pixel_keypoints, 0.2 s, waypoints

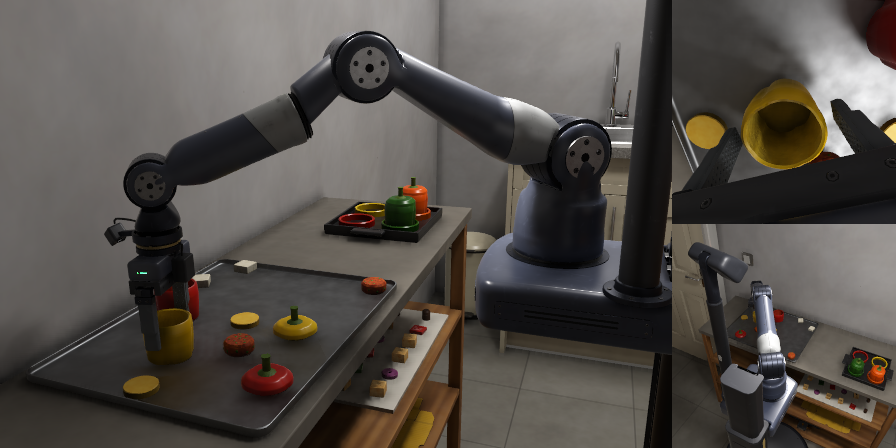R -251 154 957, 3 96 28, 18 -28 94, 92. Base. Camera 461, -3 -96 -28

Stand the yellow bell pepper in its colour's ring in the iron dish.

R325545502321678515345640491 B500500500
